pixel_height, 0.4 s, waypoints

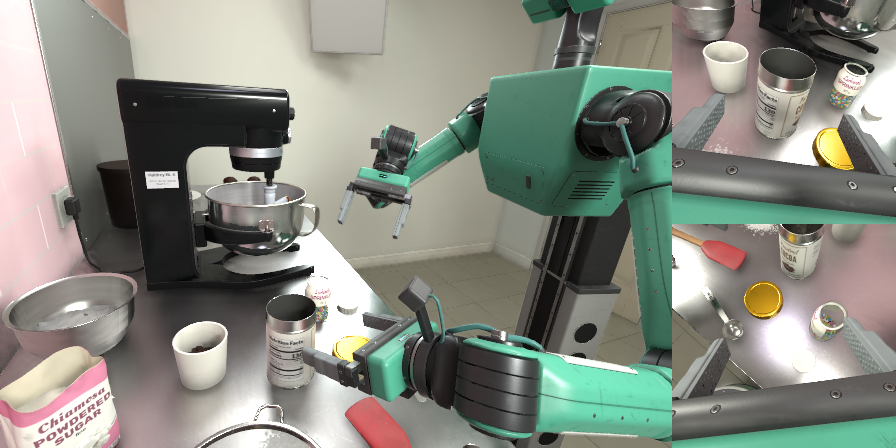R 81 234 670, -30 76 -58, -93 -9 37, 110. L 27 307 396, -67 30 68, 71 0 71, 110. Camera 454, 2 33 94, 100 -5 0

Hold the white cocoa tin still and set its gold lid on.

R371285124512531485500 L319363069507500507500
